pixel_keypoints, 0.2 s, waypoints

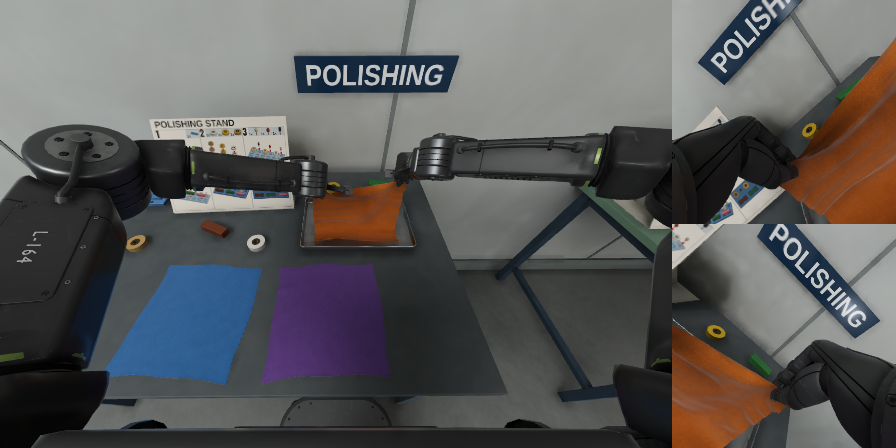R 169 -117 606, 0 48 88, 0 -88 48, 0, tips 12 31 105, 18 43 106, 3 41 106, -11 38 102, -23 40 91. L -40 -88 636, 0 47 88, 1 88 -47, 0, tips 13 -29 105, 18 -43 106, 3 -42 106, -11 -39 103, -24 -40 92. Base. Head 0 48. Camera 566, 0 -67 -75

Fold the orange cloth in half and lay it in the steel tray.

R571387545560439540559431539t501516494i499492497m501494497r500501500l500500500 L483410542485455541485450534t501486495i499508497m500504498r500500499l500499500 B500500500
